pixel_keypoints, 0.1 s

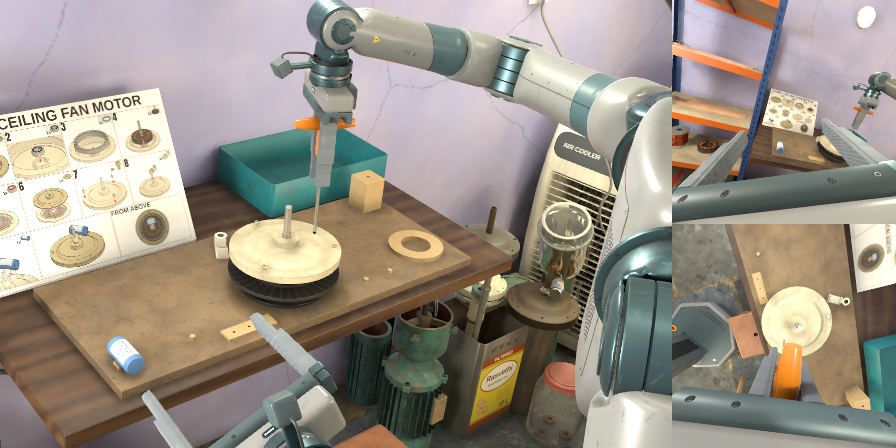R -27 -82 1525, -9 87 48, -28 -49 83, 23. L -135 150 969, -54 -39 75, 78 -56 28, 128. Base. Camera 920, 10 -87 -48

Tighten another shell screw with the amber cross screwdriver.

R474330487475436494461427480 L427802500429648500316772500 B500500500
